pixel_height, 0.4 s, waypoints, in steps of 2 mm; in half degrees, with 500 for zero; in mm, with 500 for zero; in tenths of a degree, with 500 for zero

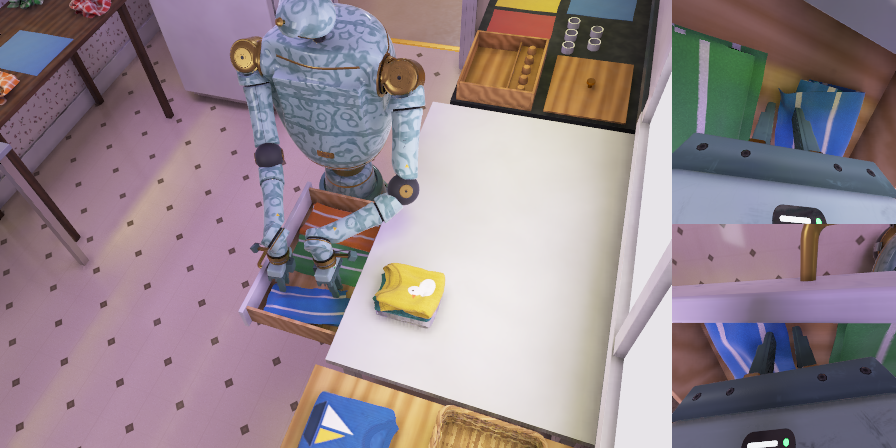R -348 1572 989, -4 99 -17, 21 17 96, 25. L -178 1570 955, 16 96 -23, -29 -18 -94, 25. Base. Camera 2279, -9 79 61, 99 11 0

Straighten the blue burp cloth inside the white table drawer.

R283284353500499500495 L336289353500500500494 B500500500
